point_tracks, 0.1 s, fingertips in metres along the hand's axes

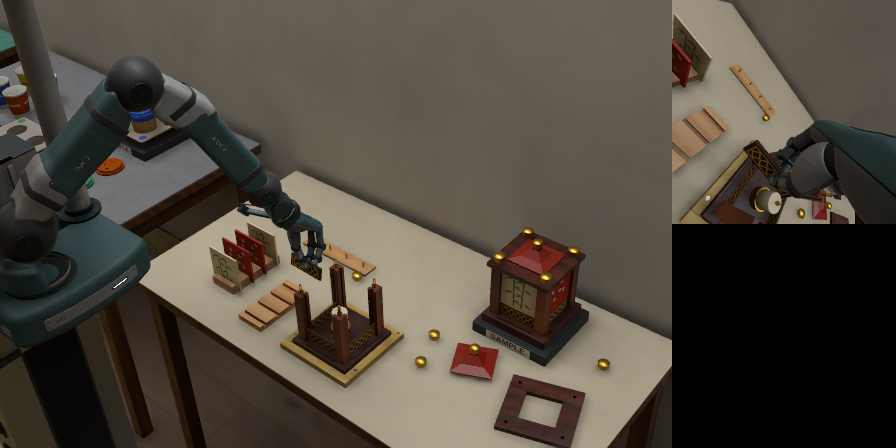R -61 86 1885, 9 94 34, 70 -30 65, 2, tips 15 38 124, 24 55 126, 7 55 126. Base. Camera 1361, -7 -81 -59
0: (302.0, 210.7, 1.844)
1: (304.0, 263.4, 1.878)
2: (311.3, 260.1, 1.892)
3 thumb: (0.015, 0.038, 0.124)
4 index: (0.024, 0.055, 0.126)
5 middle: (0.007, 0.055, 0.126)
base: (0.000, 0.000, 0.000)

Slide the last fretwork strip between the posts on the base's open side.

0: (327.8, 203.5, 1.829)
1: (327.3, 257.4, 1.858)
2: (333.7, 255.0, 1.871)
3 thumb: (0.015, 0.043, 0.123)
5 middle: (0.007, 0.052, 0.124)
